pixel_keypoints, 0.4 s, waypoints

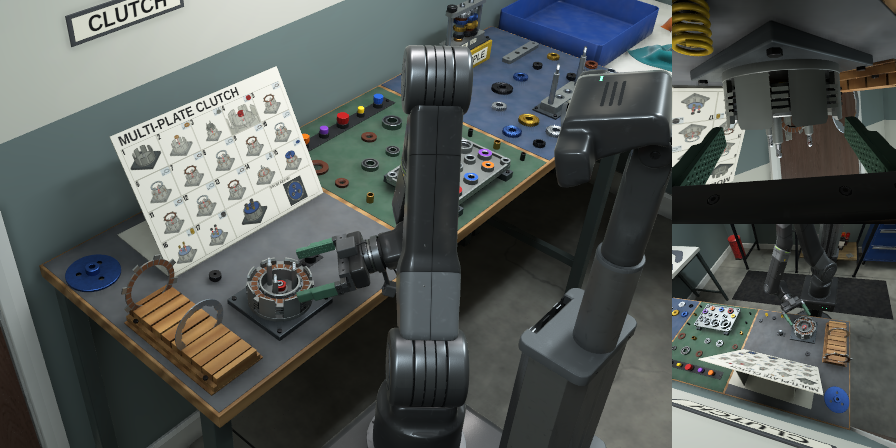R -60 93 1509, -95 26 15, 5 62 -78, 110. Base. Camera 1945, 2 -79 -62

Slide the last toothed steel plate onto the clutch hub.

R516514475447510463463595480 B500500500
